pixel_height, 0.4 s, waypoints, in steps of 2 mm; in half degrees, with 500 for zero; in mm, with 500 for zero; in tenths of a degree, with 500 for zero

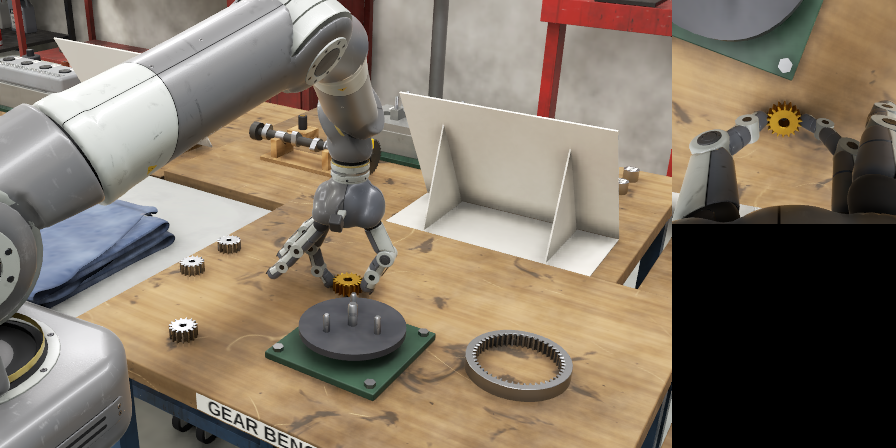R 26 626 1156, 0 100 0, -96 0 28, 43, tips 0 -34 176, 30 118 163, 0 32 178, -30 122 159. Base. Camera 1500, 0 42 91, 100 -1 0

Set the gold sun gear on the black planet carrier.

R347262450501500500485t500528490i500491506m500458482r500488510 B500500500
